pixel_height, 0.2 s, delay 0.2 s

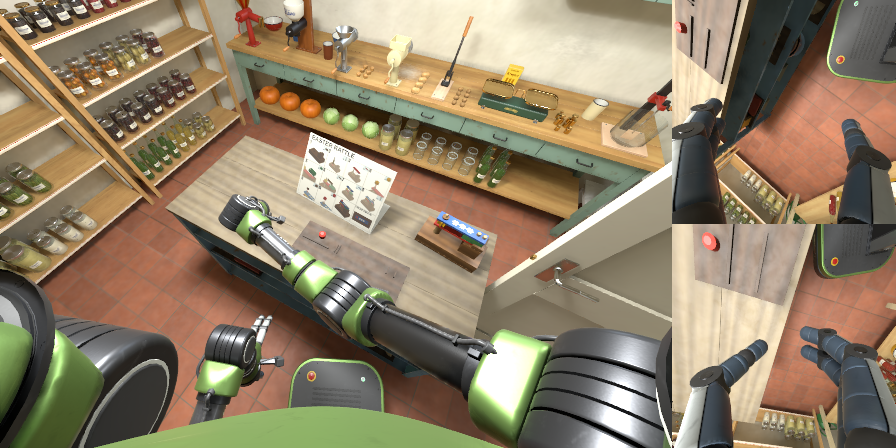R -232 748 437, 0 100 0, -12 0 -99, 36, tips 0 -27 145, 12 26 147, -12 26 147. L -203 787 100, 2 91 41, -5 41 -91, 126, tips 0 75 145, 12 -74 147, -12 -74 147. Base. Camera 988, 0 84 54, 100 0 0

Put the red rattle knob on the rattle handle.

R266234239500500500499t500500500i500500500m500500500 L262345200500500500500i500500500m500500500 B540538368
